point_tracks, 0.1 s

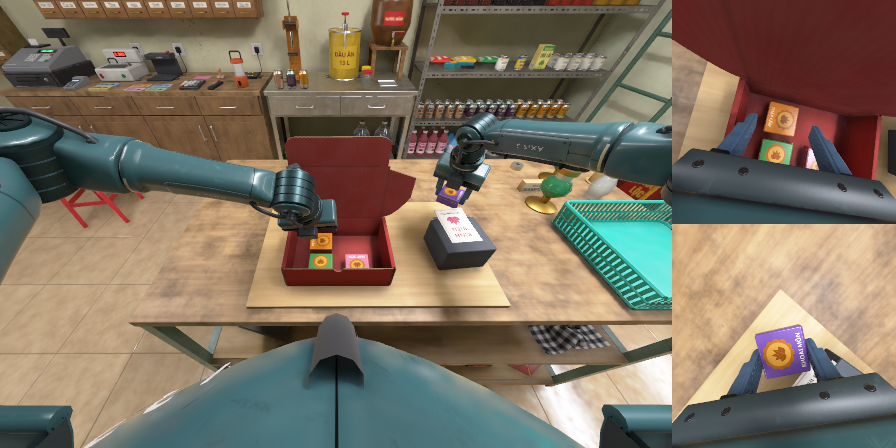R 321 -81 644, 17 50 85, 81 43 -41, 57. L -47 10 551, 8 27 96, 100 -7 -7, 72. Base. Head 0 46. Camera 515, 0 -69 -72
0: (462.7, 163.2, 0.542)
1: (436.2, 189.0, 0.660)
2: (464.1, 199.4, 0.628)
10: (304.9, 211.1, 0.436)
11: (334.6, 225.7, 0.548)
12: (296.3, 228.3, 0.555)
base: (0.000, 0.000, 0.000)
head: (0.002, 0.804)

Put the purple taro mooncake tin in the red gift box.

0: (463.2, 161.6, 0.487)
1: (433.6, 191.0, 0.602)
2: (461.1, 198.4, 0.581)
10: (275.2, 201.3, 0.403)
11: (322.2, 220.0, 0.502)
12: (283.7, 230.4, 0.519)
